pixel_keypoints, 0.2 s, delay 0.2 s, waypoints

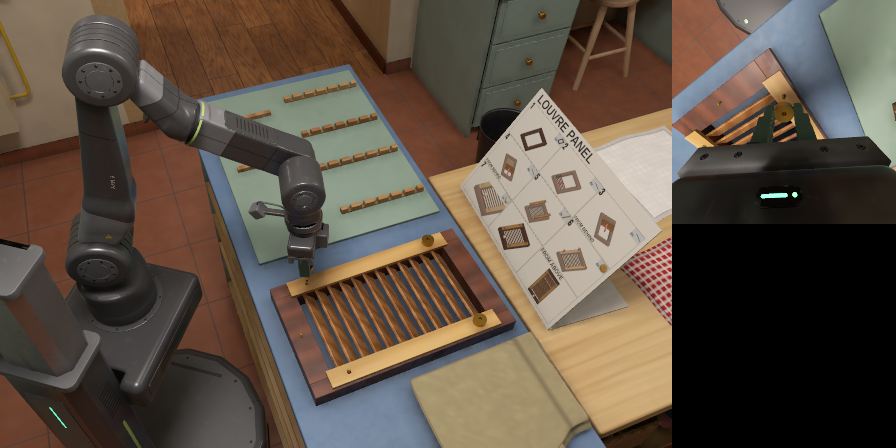R -59 80 1258, 0 65 76, 11 -76 65, 25. Base. Camera 2001, 0 -65 -76

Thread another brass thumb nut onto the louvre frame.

R468516519469578525471565512 B500500500
